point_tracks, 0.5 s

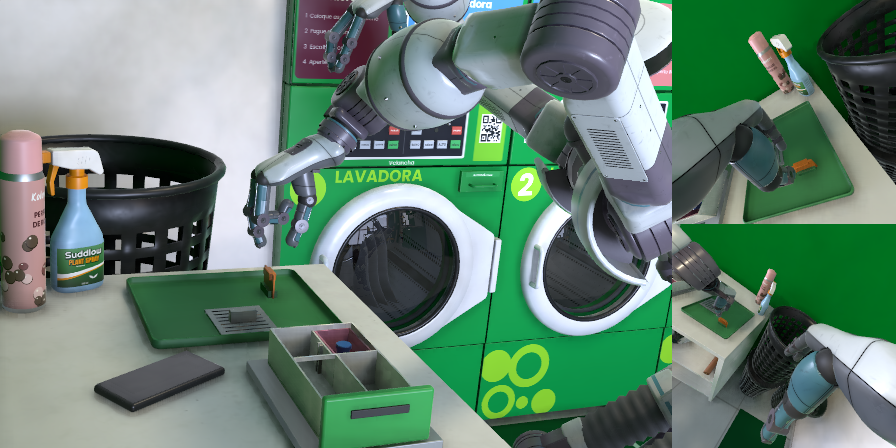R 67 -303 1794, -7 96 29, -92 5 -40, 119, tips 21 -14 152, 30 130 154, 6 130 155. L -92 18 1484, -12 96 25, 87 -1 48, 18, tips 22 -31 153, 23 -85 155, 9 -55 92. Camera 550, 7 -96 -28
0: (375.7, -2.3, 1.760)
1: (403.3, 63.2, 1.822)
2: (337.0, 62.2, 1.767)
3: (0.021, -0.014, 0.152)
4: (0.030, 0.130, 0.154)
5: (0.006, 0.130, 0.155)
10: (284.4, 159.6, 1.454)
11: (286.9, 234.4, 1.493)
12: (264.9, 234.9, 1.475)
13: (0.022, -0.031, 0.153)
14: (0.023, -0.085, 0.155)
15: (0.009, -0.055, 0.092)

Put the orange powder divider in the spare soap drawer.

0: (375.7, -2.2, 1.760)
1: (403.3, 63.3, 1.822)
2: (337.0, 62.3, 1.767)
10: (281.8, 178.1, 1.468)
11: (284.3, 251.5, 1.508)
12: (262.2, 252.0, 1.491)
14: (0.023, -0.084, 0.155)
15: (0.009, -0.055, 0.093)
